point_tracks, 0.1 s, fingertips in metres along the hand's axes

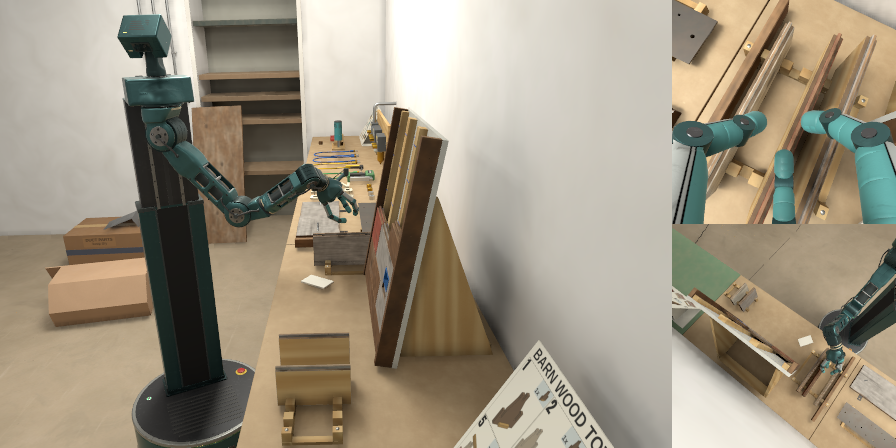R 45 -37 1765, 59 67 45, 2 54 -84, 36, tips 0 -26 152, 23 13 153, -23 13 153. Base. Camera 1589, -2 -94 -34
0: (327.3, 188.8, 1.712)
1: (347.3, 208.5, 1.789)
2: (348.0, 216.8, 1.741)
3 thumb: (0.000, -0.026, 0.152)
4 index: (0.023, 0.013, 0.153)
5 middle: (-0.023, 0.013, 0.153)
base: (0.000, 0.000, 0.000)

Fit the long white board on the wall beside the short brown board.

0: (333.5, 192.7, 1.755)
1: (351.6, 213.4, 1.830)
2: (352.7, 220.9, 1.781)
3 thumb: (0.000, -0.026, 0.153)
